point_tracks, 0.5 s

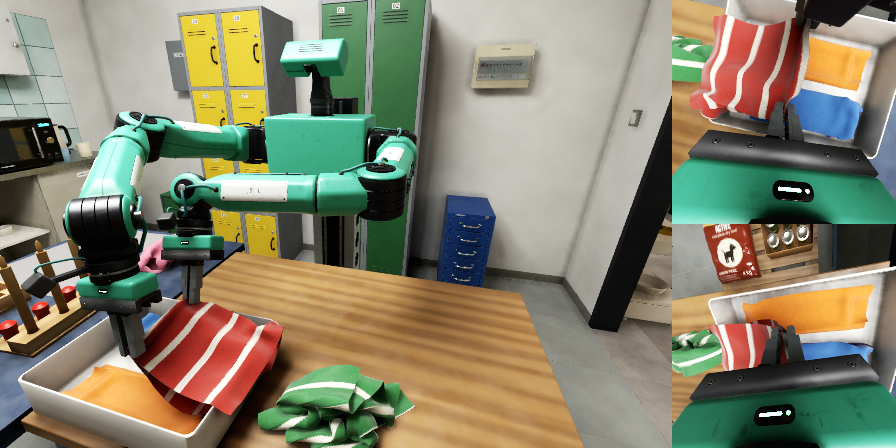R -327 198 509, 7 98 20, -96 1 29, 10. L -285 144 625, 0 100 -8, -97 2 25, 4. Base. Camera 516, 0 -93 -38
0: (115.3, 275.7, 0.485)
1: (138.5, 347.3, 0.505)
2: (123.8, 345.5, 0.513)
10: (192.7, 235.2, 0.634)
11: (185.1, 295.8, 0.628)
12: (195.6, 296.4, 0.622)
base: (0.000, 0.000, 0.000)

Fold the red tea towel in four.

0: (94.8, 291.5, 0.511)
1: (121.0, 358.3, 0.530)
2: (109.9, 357.5, 0.537)
10: (173.2, 247.6, 0.658)
11: (169.5, 306.5, 0.651)
12: (179.4, 306.3, 0.645)
